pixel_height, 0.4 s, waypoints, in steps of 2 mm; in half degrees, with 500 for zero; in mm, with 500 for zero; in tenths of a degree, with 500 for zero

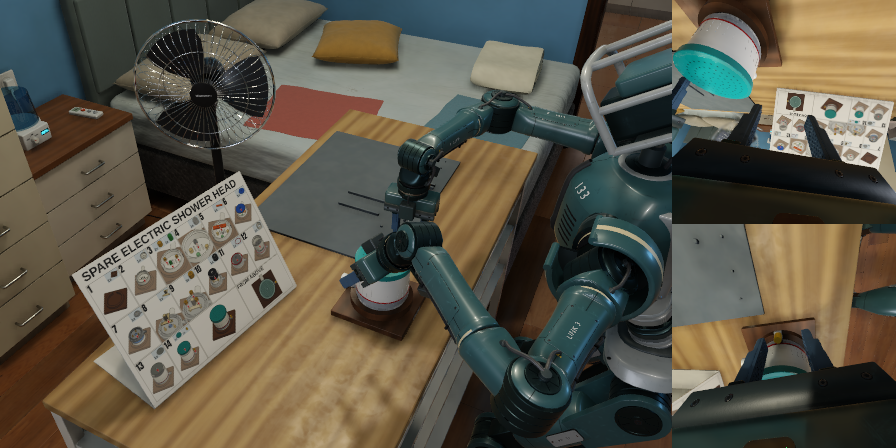R 161 873 1078, 0 100 -1, 93 0 -38, 48. L 43 798 875, -43 77 47, -74 0 -68, 60. Base. Camera 1802, 0 61 79, 100 0 0

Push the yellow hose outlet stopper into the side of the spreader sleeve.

R430210492500489499512 L359272502500500500500 B500500500
